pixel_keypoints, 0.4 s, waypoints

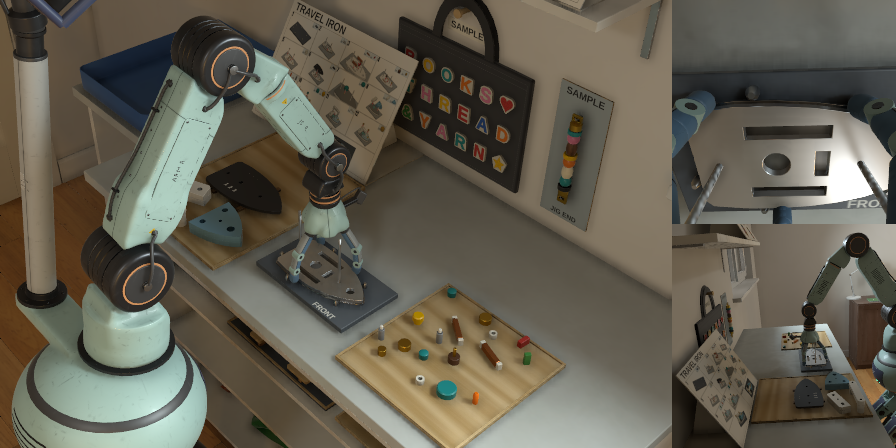R -20 71 1887, 1 78 63, 17 62 -77, 122, tips 0 -66 150, 54 32 150, -69 38 146. Base. Camera 1261, 0 -78 -62

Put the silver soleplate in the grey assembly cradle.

R488482500484519501495589499t500498500i502501500m498501500 B499500500
